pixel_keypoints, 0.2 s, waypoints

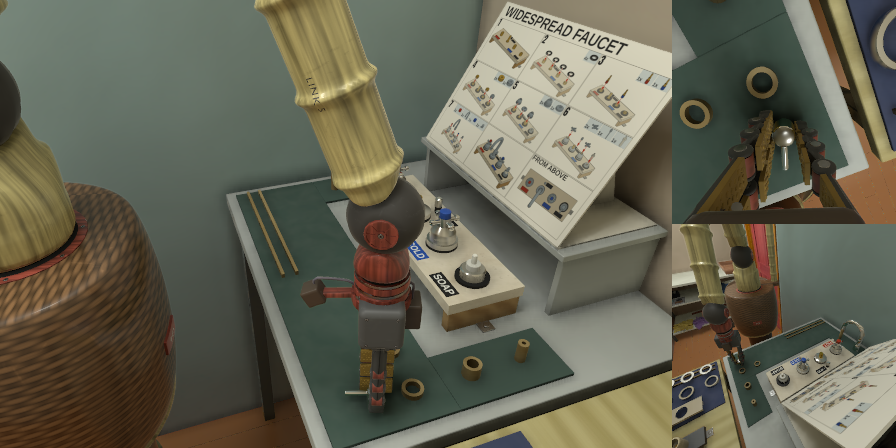R 54 221 707, 1 84 55, -5 55 -83, 22. Camera 599, -1 -84 -55

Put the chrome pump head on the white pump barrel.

R546626491542711487542740496
